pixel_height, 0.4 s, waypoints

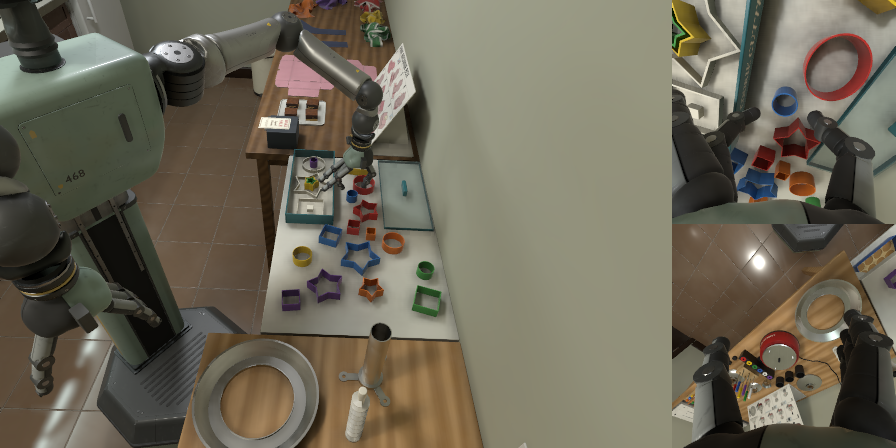R -310 540 288, 0 100 0, 62 0 79, 126, tips 0 -75 145, 23 74 147, 0 74 147, -23 74 147. L 97 833 1023, -7 100 -2, 97 7 25, 55, tips 0 37 145, 23 -102 129, 0 -35 146, -23 -103 129. Base. Camera 896, 3 70 71, 100 -5 0

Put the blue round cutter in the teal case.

R097344355500500500500 L352191034499499500486t500493500i500500500m500508500r500500500 B500500500
